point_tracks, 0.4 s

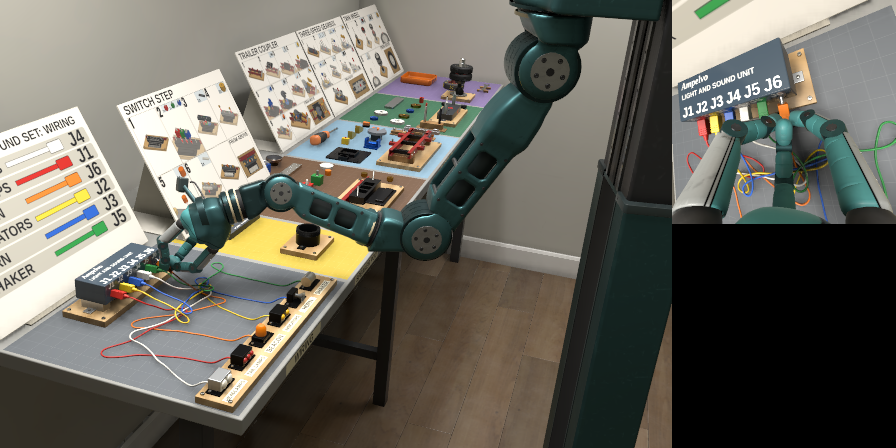R -296 77 1388, -64 68 36, 72 36 59, 6, tips 0 -10 152, 13 8 154, 7 -4 137. Base. Camera 674, 6 -92 -39
0: (208.9, 220.2, 1.345)
1: (164.1, 263.4, 1.381)
2: (176.4, 268.1, 1.396)
3: (0.000, -0.010, 0.152)
4: (0.013, 0.008, 0.154)
5: (0.007, -0.004, 0.137)
base: (0.000, 0.000, 0.000)

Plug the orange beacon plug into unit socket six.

0: (204.2, 218.9, 1.347)
1: (160.0, 262.0, 1.384)
2: (171.4, 266.4, 1.398)
3: (0.000, -0.016, 0.154)
4: (0.007, 0.004, 0.152)
